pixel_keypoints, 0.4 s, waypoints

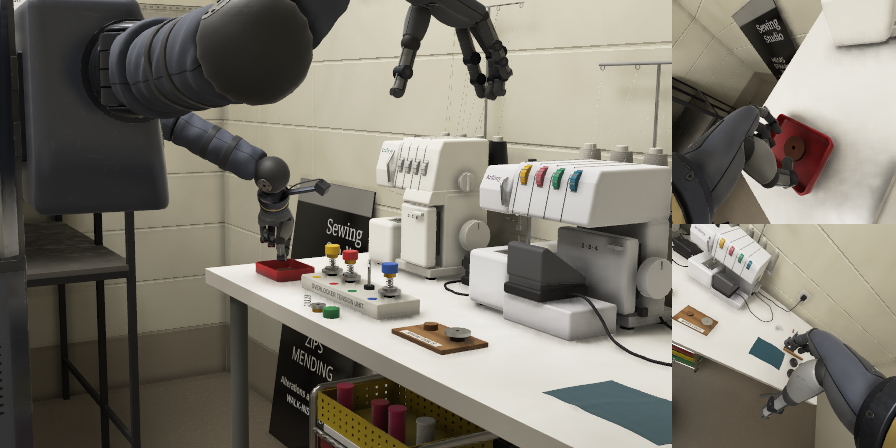R 124 -158 1026, -1 99 15, 91 -6 42, 96, tips 15 -12 123, 21 106 124, 4 106 125, -13 107 122, -28 104 102. L -111 79 1891, -1 99 15, -3 15 -99, 25, tips 16 -19 107, 16 -74 108, 7 -44 71, -10 -41 60, -22 -39 55. Base. Camera 1134, 1 -99 -15

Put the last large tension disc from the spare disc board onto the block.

R608142500 L456430478455516480457512477t499500500i500500500m500501503r500501505l501501504 B500500500
